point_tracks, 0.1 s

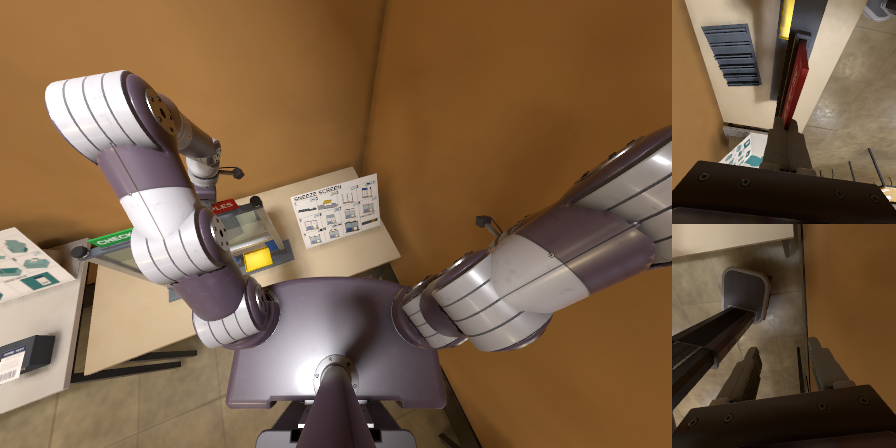R 372 133 613, -4 52 85, 91 -33 24, 59. L -398 -52 686, -39 56 73, 35 83 -44, 4. Base. Head 0 62. Camera 1830, 0 -47 -88
0: (500.4, 254.2, 0.511)
1: (459.7, 277.3, 0.603)
2: (481.9, 266.2, 0.623)
10: (203.4, 178.7, 0.598)
11: (205.3, 209.3, 0.681)
12: (204.6, 203.0, 0.691)
base: (0.000, 0.000, 0.000)
head: (-0.001, 1.081)

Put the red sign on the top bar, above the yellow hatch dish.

0: (500.4, 254.3, 0.511)
1: (459.7, 277.4, 0.603)
2: (482.0, 266.3, 0.623)
10: (204.7, 180.5, 0.604)
11: (206.4, 210.0, 0.688)
12: (205.8, 204.9, 0.697)
head: (0.001, 1.079)
